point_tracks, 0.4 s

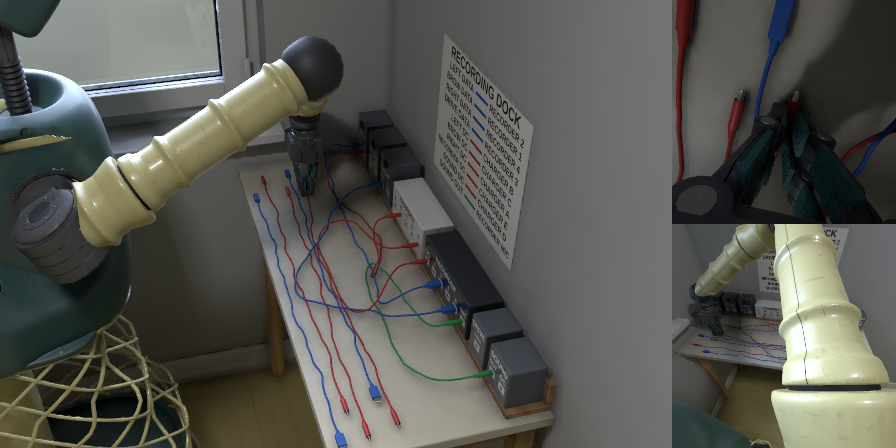R -77 -98 2059, -1 81 59, 97 -15 21, 8. Base. Camera 1904, 0 -81 -59
0: (303.9, 143.8, 1.989)
1: (299.3, 185.3, 2.056)
2: (310.1, 183.8, 2.062)
base: (0.000, 0.000, 0.000)

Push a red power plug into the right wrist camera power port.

0: (303.5, 138.9, 1.981)
1: (299.4, 180.7, 2.048)
2: (309.2, 179.3, 2.054)
